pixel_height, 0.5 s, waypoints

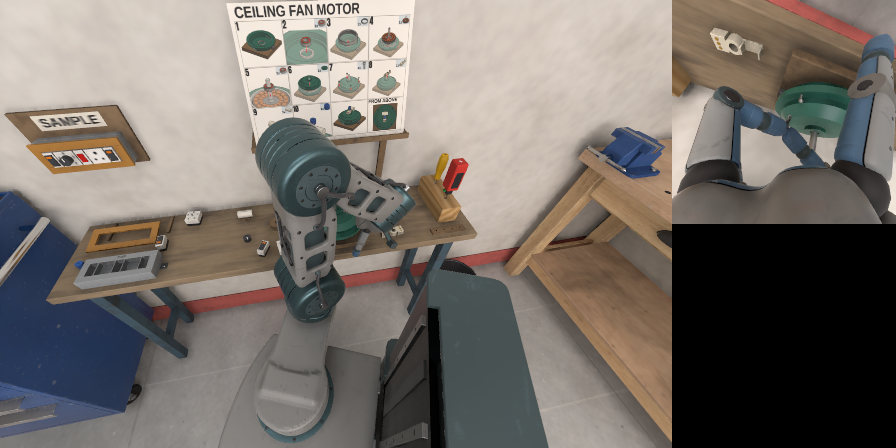R 94 593 570, -5 79 61, -95 -22 20, 0, tips 0 -9 128, 117 0 144, 0 10 129, -115 0 145. Base. Head -78 48. Camera 707, 0 74 67, 100 0 0

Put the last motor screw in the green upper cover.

R333222103499496474499t500502497i500500500m500496497r500500500 B500500500 E500500
